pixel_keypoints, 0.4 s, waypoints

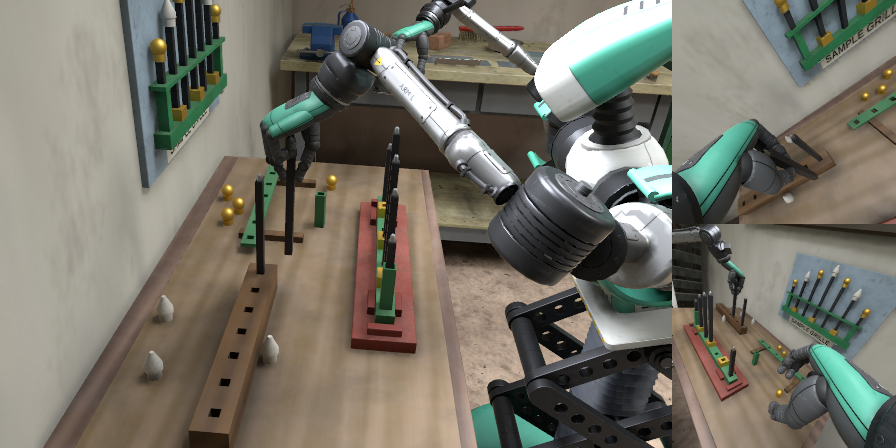R 158 -333 1323, -9 99 7, -86 -4 -51, 43, tips 15 18 124, 24 75 126, 6 76 125, -10 41 66, -21 39 60. L -70 -76 876, -5 86 51, 100 7 -3, 2, tips 15 -33 124, 16 -56 126, 6 -45 63, -10 -42 56, -22 -41 51. Base. Camera 615, 5 -88 -48

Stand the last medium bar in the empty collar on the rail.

R574198500580282501556275499t500500500i500500500m500501500r500500500l500500500 L514262629515370618504369617t501491498i501509497m500500500r500500500l500500500 B500500500
